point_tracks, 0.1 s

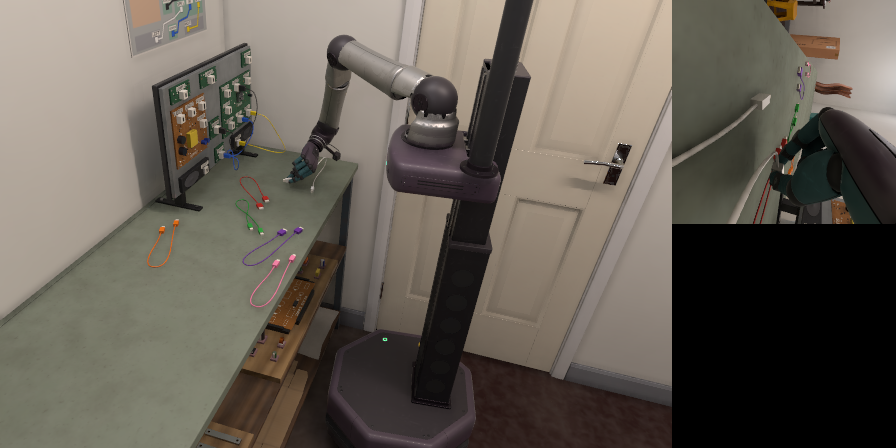R -151 -154 1691, -79 60 8, 29 50 -82, 0, tips 14 36 124, 16 56 126, 6 44 68, -10 40 61, -21 40 55. Base. Camera 1667, 7 -84 -53
0: (318.4, 156.1, 1.681)
1: (289.8, 176.5, 1.699)
2: (291.1, 179.0, 1.683)
3: (0.014, 0.036, 0.124)
4: (0.016, 0.056, 0.126)
5: (0.006, 0.044, 0.068)
6: (-0.010, 0.040, 0.061)
7: (-0.021, 0.040, 0.055)
base: (0.000, 0.000, 0.000)

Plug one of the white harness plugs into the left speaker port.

3: (0.015, 0.042, 0.123)
4: (0.017, 0.051, 0.124)
5: (0.006, 0.044, 0.067)
6: (-0.010, 0.041, 0.060)
7: (-0.021, 0.040, 0.054)
